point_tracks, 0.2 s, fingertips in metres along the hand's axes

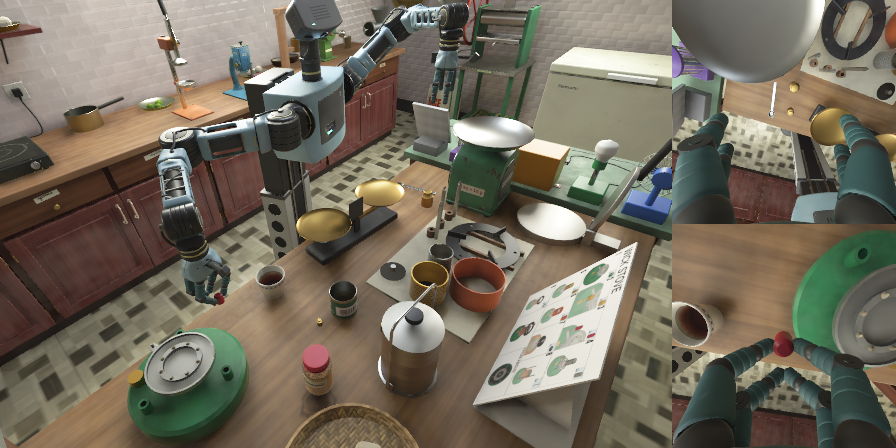R -299 169 867, 6 78 62, -49 56 -66, 15, tips 18 -16 130, 19 15 131, -19 5 130, -19 -5 130. L 352 -431 1176, 5 79 61, -39 58 -72, 112, tips 19 66 131, 19 -66 131, -19 -66 131, -19 66 131. Base. Camera 815, -5 -79 -61
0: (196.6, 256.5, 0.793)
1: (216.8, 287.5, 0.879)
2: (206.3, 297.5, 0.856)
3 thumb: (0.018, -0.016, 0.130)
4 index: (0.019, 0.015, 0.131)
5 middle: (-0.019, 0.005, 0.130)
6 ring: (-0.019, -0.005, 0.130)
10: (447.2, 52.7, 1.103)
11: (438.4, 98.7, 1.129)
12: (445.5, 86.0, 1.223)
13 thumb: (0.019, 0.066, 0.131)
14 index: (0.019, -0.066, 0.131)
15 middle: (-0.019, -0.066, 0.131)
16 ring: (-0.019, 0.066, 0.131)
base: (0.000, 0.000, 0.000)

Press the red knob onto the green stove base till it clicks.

0: (157.3, 270.7, 0.769)
1: (178.6, 303.9, 0.849)
2: (171.8, 309.9, 0.836)
3 thumb: (0.018, -0.005, 0.126)
4 index: (0.019, -0.002, 0.124)
5 middle: (-0.019, -0.009, 0.122)
6 ring: (-0.019, 0.010, 0.122)
10: (447.1, 52.7, 1.102)
11: (438.3, 98.7, 1.129)
12: (445.4, 86.0, 1.223)
